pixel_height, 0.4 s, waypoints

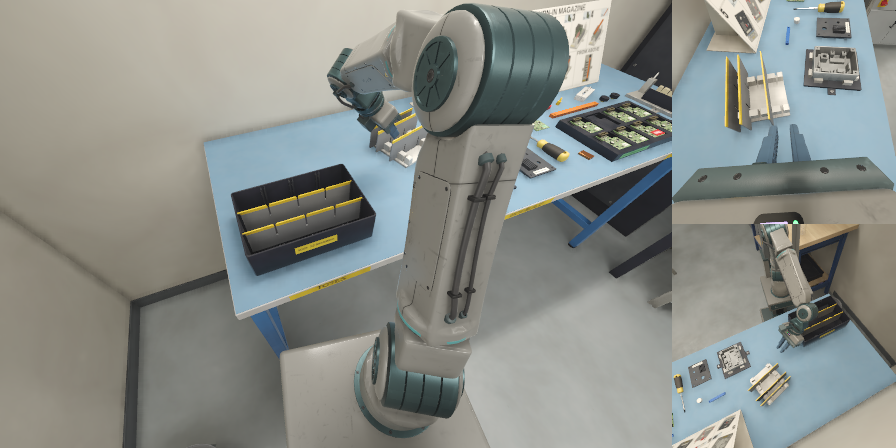R 145 412 640, 53 78 34, 55 -1 -84, 16. Camera 563, 0 78 62, 100 0 0

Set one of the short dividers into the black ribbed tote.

R420111135499488502500
